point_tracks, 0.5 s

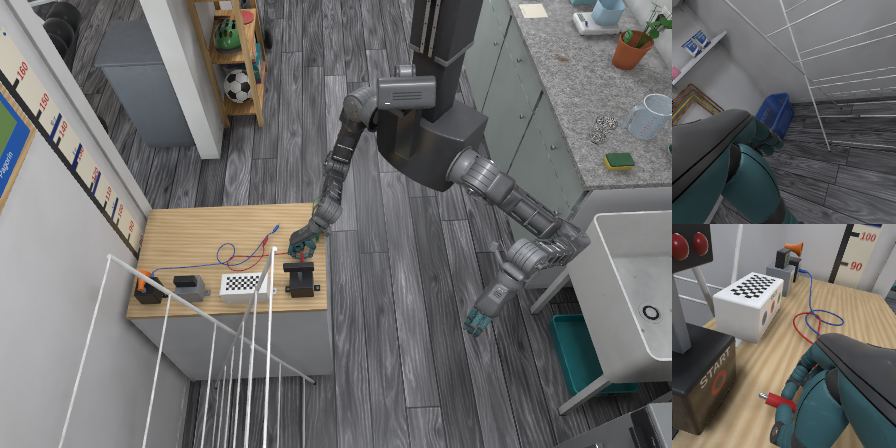R -124 126 1716, 2 83 55, -100 1 3, 1, tips 17 35 106, 18 56 109, 7 45 62, -10 43 56. L 399 247 1312, 2 55 83, 68 -62 39, 96, tips 15 12 123, 21 -106 124, 4 -106 125, -13 -107 122. Base. Camera 1524, -2 -55 -83
0: (298.7, 230.5, 1.650)
1: (303.5, 257.8, 1.716)
2: (297.9, 257.8, 1.716)
3: (0.017, 0.035, 0.106)
4: (0.018, 0.056, 0.109)
5: (0.007, 0.045, 0.062)
6: (-0.010, 0.043, 0.056)
10: (489.6, 293.3, 1.212)
11: (490.4, 297.7, 1.335)
12: (466.9, 326.6, 1.289)
13: (0.015, 0.012, 0.123)
14: (0.021, -0.106, 0.124)
15: (0.004, -0.106, 0.125)
16: (-0.013, -0.107, 0.122)
base: (0.000, 0.000, 0.000)

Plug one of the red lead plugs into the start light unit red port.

0: (297.7, 238.9, 1.626)
1: (302.6, 264.2, 1.701)
2: (297.0, 264.2, 1.701)
3: (0.018, 0.040, 0.104)
4: (0.020, 0.050, 0.105)
5: (0.007, 0.045, 0.063)
10: (489.6, 293.3, 1.212)
11: (490.4, 297.6, 1.335)
12: (466.9, 326.6, 1.290)
